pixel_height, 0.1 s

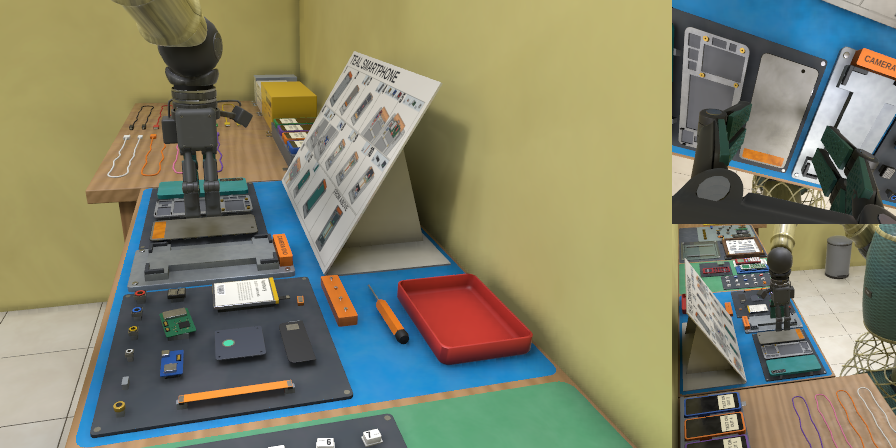R -205 296 788, -1 100 0, 24 0 -97, 85. Camera 359, 1 39 92, 100 -2 0

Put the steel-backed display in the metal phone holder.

R202205046501500500500
